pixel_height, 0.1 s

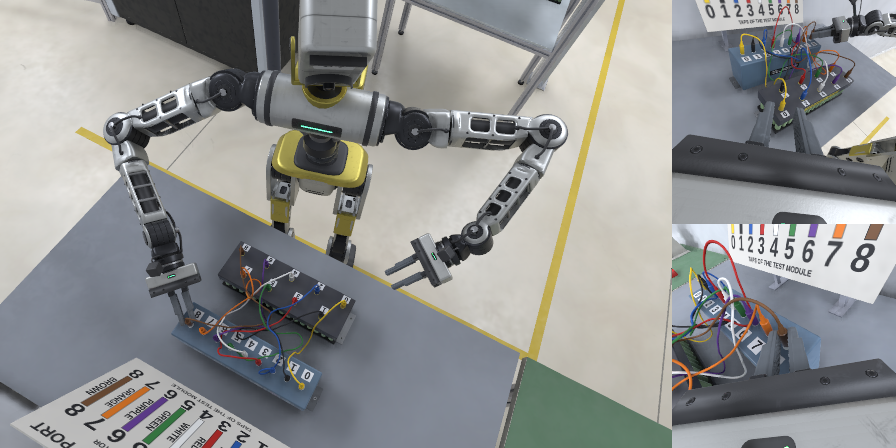R -262 965 222, 35 41 -85, -93 0 -38, 12. L 216 869 303, -83 47 -32, -36 0 93, 26. Base. Camera 1102, 8 89 45, 100 -9 0

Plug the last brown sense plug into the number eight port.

R187319127501500500489 L393278233 B500500500
